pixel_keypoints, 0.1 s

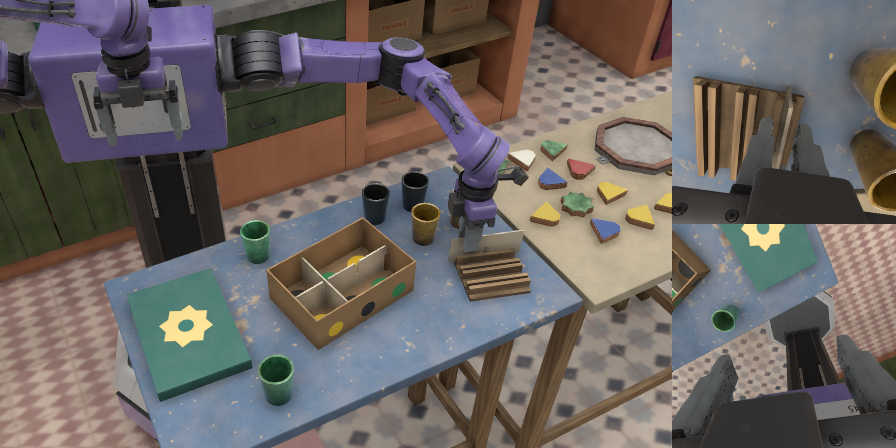R -309 -147 1136, 1 73 68, -99 11 -10, 94. L 255 30 1353, 1 73 68, -18 -67 72, 21. Base. Camera 1010, -1 -73 -68

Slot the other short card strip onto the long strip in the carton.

L638451500629517495632527506 B500500500
